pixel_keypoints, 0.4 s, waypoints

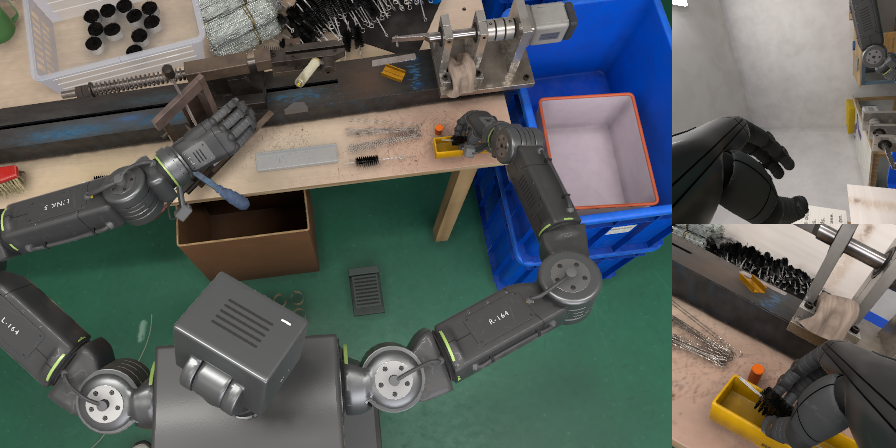R 267 -181 1315, -26 31 91, -10 -95 29, 15, tips 13 24 104, 18 52 105, 4 52 106, -11 52 103, -24 48 92. L -153 -164 977, 34 -69 64, -82 12 56, 26, tips 13 -20 104, 18 -58 105, 4 -59 105, -10 -59 102, -23 -61 92. Base. Camera 1983, -4 -34 -94

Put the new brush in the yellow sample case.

R650332500624385499622359501t500499500i500501500m500501500r500502500l500502500 L367415500394349499413341501t499501500m500501500
